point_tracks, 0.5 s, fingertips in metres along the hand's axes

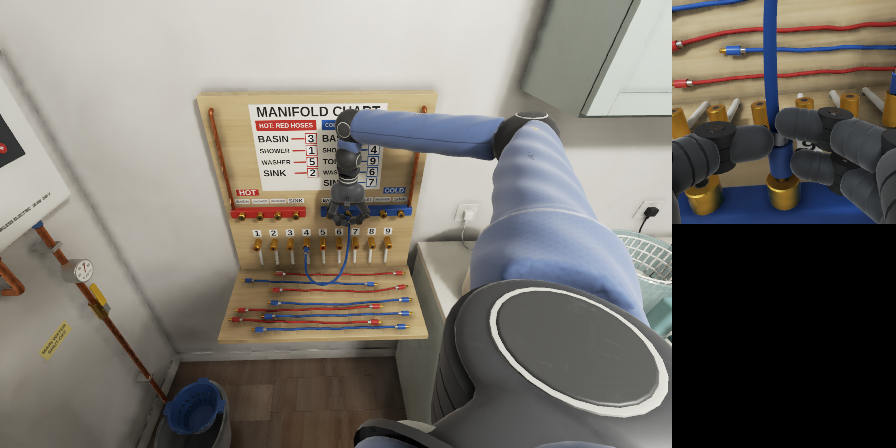R 40 -5 1095, 1 73 68, -99 -8 10, 6, tips 0 -19 161, 15 4 161, -15 16 161. Base. Head -48 37. Camera 967, 0 -80 -60
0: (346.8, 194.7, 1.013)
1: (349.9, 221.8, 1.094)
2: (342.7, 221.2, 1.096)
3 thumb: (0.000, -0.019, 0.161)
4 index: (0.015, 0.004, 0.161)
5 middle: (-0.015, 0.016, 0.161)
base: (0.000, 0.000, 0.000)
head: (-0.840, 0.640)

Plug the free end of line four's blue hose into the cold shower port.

0: (346.7, 192.4, 1.023)
1: (349.0, 219.4, 1.104)
2: (343.4, 218.9, 1.107)
3 thumb: (0.000, -0.001, 0.149)
4 index: (0.015, -0.008, 0.153)
5 middle: (-0.015, 0.001, 0.154)
